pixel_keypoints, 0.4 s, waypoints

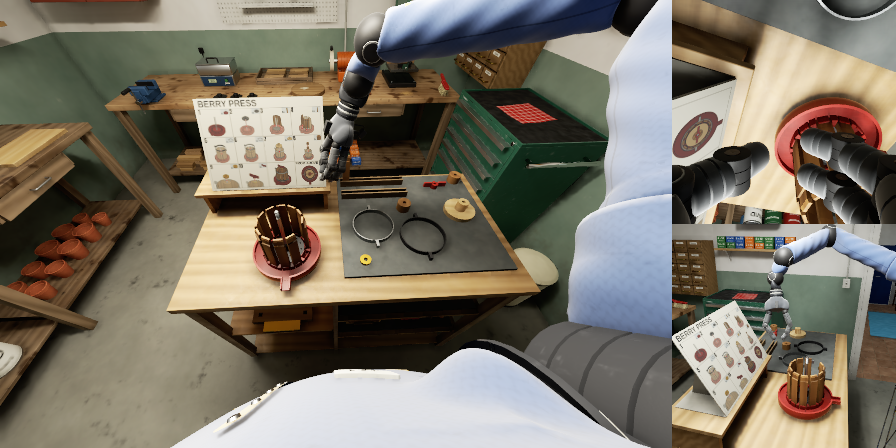R -34 -168 721, -34 72 60, 33 69 -65, 22, tips 0 -23 176, 15 22 178, -15 22 178. Base. Head -10 50. Camera 1540, 0 -64 -77

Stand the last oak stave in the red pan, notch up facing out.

R520339622505383613506391624t500500500i500500500m500500500 B500500500
